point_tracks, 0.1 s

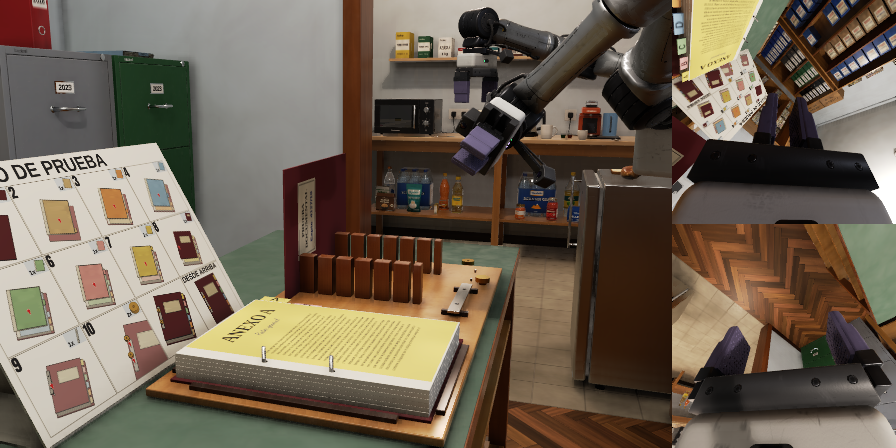R 343 -310 1580, 0 98 20, -76 13 -63, 94. L 187 -95 894, -53 46 -71, 31 -68 -67, 18. Base. Camera 340, 0 -98 -20
0: (476.6, 46.1, 1.557)
1: (488.8, 96.6, 1.616)
2: (459.7, 96.8, 1.544)
10: (500.1, 124.4, 0.979)
11: (476.1, 144.1, 0.881)
12: (463.8, 164.7, 0.906)
base: (0.000, 0.000, 0.000)

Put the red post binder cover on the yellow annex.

0: (476.6, 46.0, 1.557)
1: (488.7, 96.5, 1.617)
2: (459.6, 96.7, 1.544)
10: (478.8, 98.3, 1.011)
11: (461.2, 122.2, 0.912)
12: (446.4, 140.0, 0.939)
